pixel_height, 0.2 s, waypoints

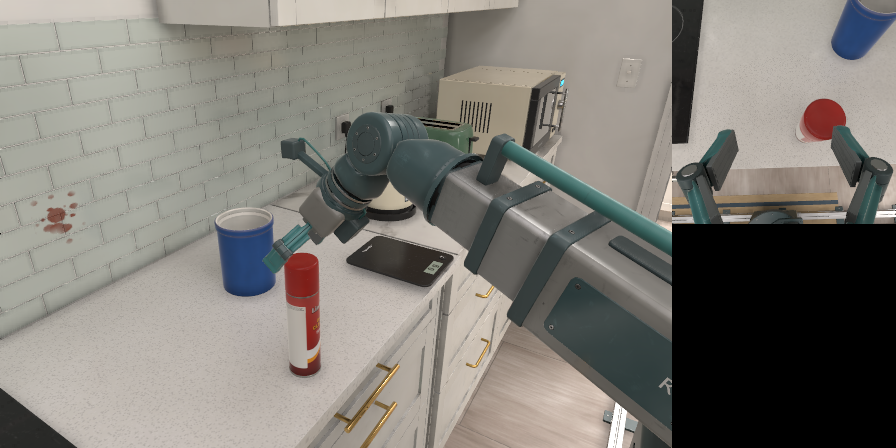R -61 331 622, -52 78 34, 55 0 84, 88. Base. Camera 595, 0 42 91, 100 0 0

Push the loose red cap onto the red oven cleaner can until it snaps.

R287247273500498500500
